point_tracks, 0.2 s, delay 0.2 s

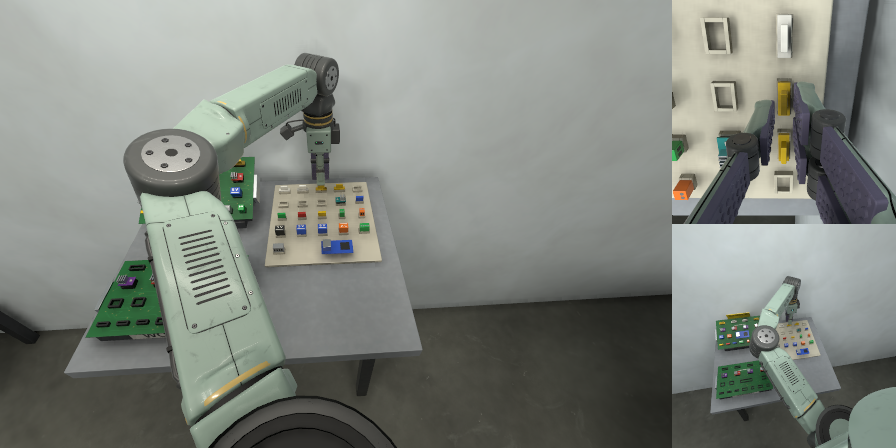R -39 -121 769, 0 69 72, -6 -72 69, 13. Base. Camera 528, 0 -69 -72
0: (317.8, 132.1, 0.683)
1: (319.8, 179.2, 0.757)
2: (319.5, 171.3, 0.780)
base: (0.000, 0.000, 0.000)

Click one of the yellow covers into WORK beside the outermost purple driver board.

0: (317.9, 140.4, 0.697)
1: (319.8, 184.0, 0.777)
2: (319.6, 179.1, 0.790)
